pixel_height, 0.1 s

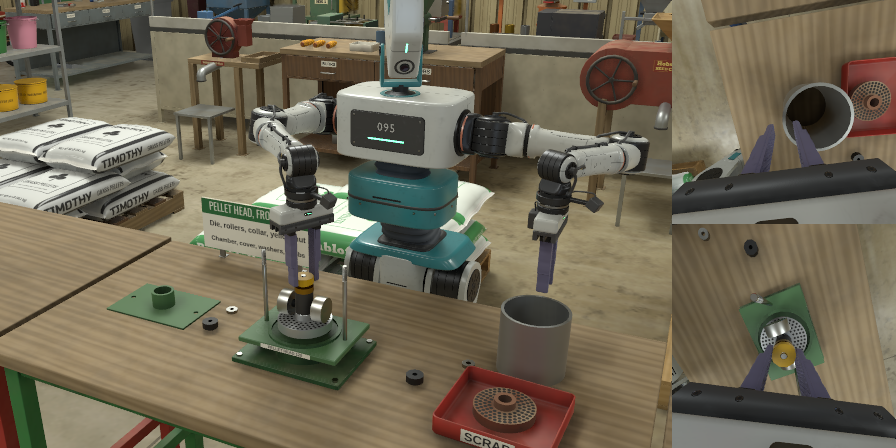R -74 690 1437, 0 100 0, -83 0 -56, 40. L 441 705 1432, 0 100 0, -45 0 -89, 34. Base. Camera 879, 0 37 93, 100 1 0

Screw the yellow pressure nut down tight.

R303276190500500500518 L544281174 B500500500
